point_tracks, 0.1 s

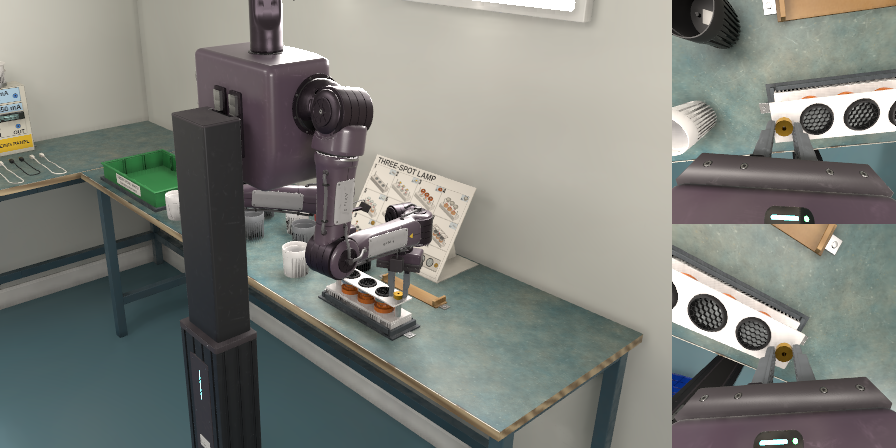R 161 175 1884, -1 92 39, 95 12 -27, 24. L 8 104 2044, 0 92 40, 49 35 -80, 25. Base. Camera 1018, 0 -92 -40
0: (399.4, 248.5, 1.837)
1: (389.1, 289.6, 1.890)
2: (406.0, 292.1, 1.878)
10: (338.2, 220.7, 1.997)
11: (342.0, 263.4, 2.026)
12: (334.1, 257.1, 2.062)
base: (0.000, 0.000, 0.000)

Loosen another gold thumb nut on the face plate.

0: (399.9, 248.4, 1.837)
1: (387.0, 290.2, 1.886)
2: (408.2, 291.1, 1.883)
10: (338.2, 220.7, 1.996)
11: (345.3, 263.8, 2.023)
12: (330.7, 256.8, 2.063)
